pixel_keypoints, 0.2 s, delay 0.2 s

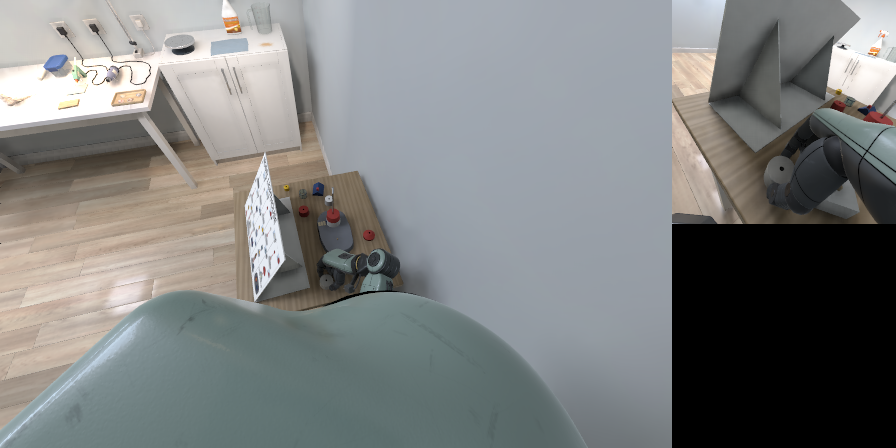R -32 194 848, -29 70 66, -64 -65 41, 24, tips 20 26 148, 20 85 150, 8 52 84, -13 49 75. Base. Head 35 58. Camera 1609, 0 -53 -85

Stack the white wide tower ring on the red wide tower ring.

R500549490493585495487576488t501513497i502487497m500500495r500501496 B500500500 E500500
